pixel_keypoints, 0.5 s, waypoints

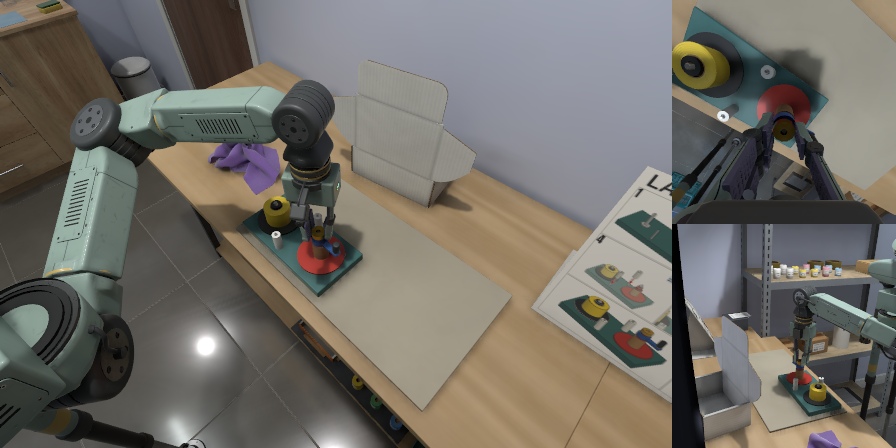R -34 9 651, 4 63 77, 97 15 -17, 26. Base. Camera 629, -4 -63 -77

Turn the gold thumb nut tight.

R476437500480495512483517488 B500500500
